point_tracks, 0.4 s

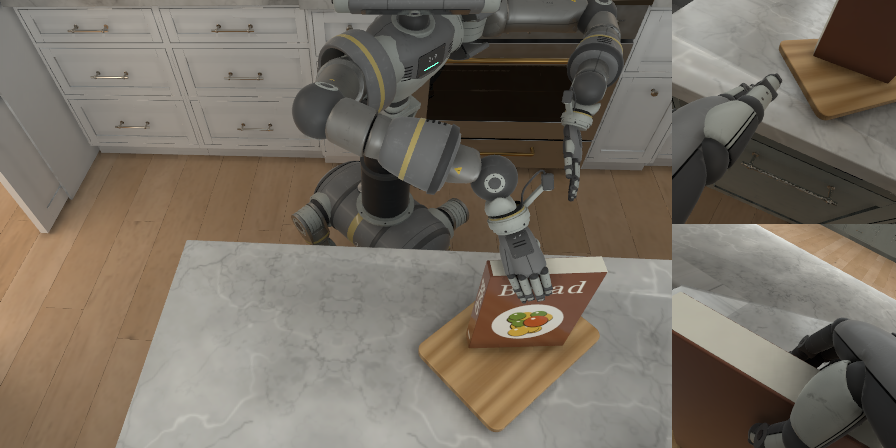R 346 93 895, 43 54 72, 10 77 -63, 41, tips 14 12 104, 16 65 106, 3 65 105, -10 64 102, -23 73 92. L 471 -122 1192, -73 56 40, -48 -83 30, 23, tips 47 -87 63, 23 -120 81, 4 -126 90, -15 -121 82, -34 -103 72. Camera 1020, -6 -63 -77
0: (526.3, 240.9, 0.808)
1: (531.9, 262.8, 0.914)
2: (544.1, 292.6, 0.876)
3: (0.014, 0.012, 0.104)
4: (0.016, 0.065, 0.106)
5: (0.003, 0.065, 0.105)
6: (-0.010, 0.064, 0.102)
7: (-0.023, 0.073, 0.092)
10: (590.7, 136.4, 1.144)
11: (536.6, 162.0, 1.198)
12: (547.9, 177.2, 1.185)
13: (0.047, -0.087, 0.063)
14: (0.023, -0.120, 0.081)
15: (0.004, -0.126, 0.090)
16: (-0.015, -0.121, 0.082)
17: (-0.034, -0.103, 0.072)

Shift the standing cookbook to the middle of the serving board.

0: (530.4, 228.8, 0.786)
1: (532.7, 245.9, 0.901)
2: (551.5, 290.5, 0.844)
3: (0.013, -0.003, 0.104)
4: (0.017, 0.082, 0.106)
5: (0.003, 0.083, 0.105)
6: (-0.010, 0.082, 0.102)
7: (-0.024, 0.088, 0.086)
10: (590.8, 136.0, 1.144)
11: (536.6, 161.7, 1.198)
12: (548.0, 176.8, 1.185)
14: (0.023, -0.121, 0.081)
15: (0.004, -0.128, 0.086)
17: (-0.033, -0.104, 0.071)
